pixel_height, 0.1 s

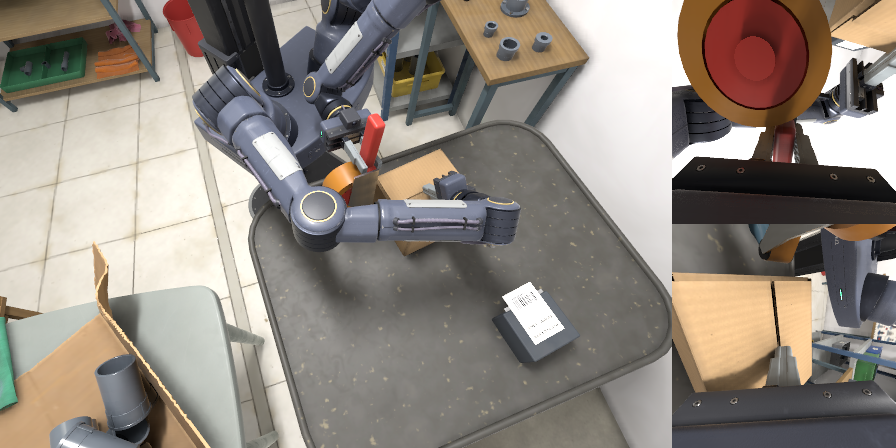R 182 717 399, -33 67 67, -29 -75 60, 0. L 38 583 385, 43 -1 -90, 89 15 43, 22. Base. Camera 867, -5 91 40, 100 5 0

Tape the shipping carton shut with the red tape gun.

R428189148500500500500 L380177272500500500478 B500500500
